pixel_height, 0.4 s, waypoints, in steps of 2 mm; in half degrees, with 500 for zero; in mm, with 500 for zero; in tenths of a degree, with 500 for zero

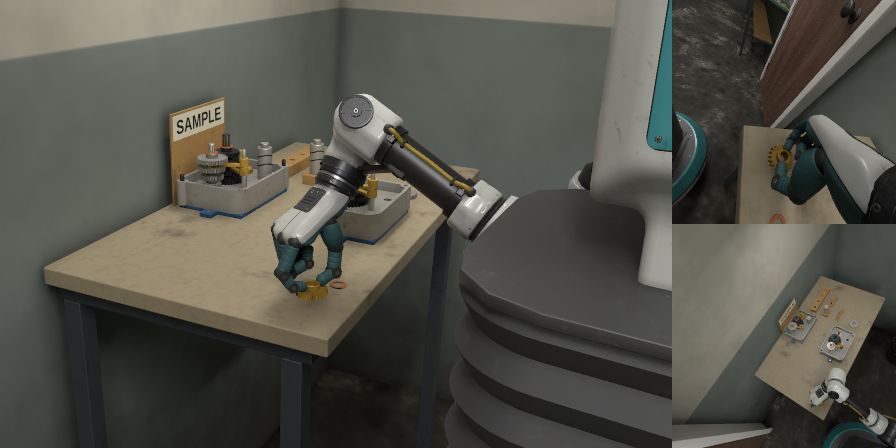R -18 436 879, 6 100 -8, -80 0 -60, 8, tips 18 30 107, 18 62 108, 6 44 65, -10 41 58, -22 41 53. Base. Camera 1261, 1 36 93, 100 -4 0

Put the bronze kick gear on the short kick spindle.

R310288414500500500492t501515493i503484491m500500499r500501497l500501498 B500500500
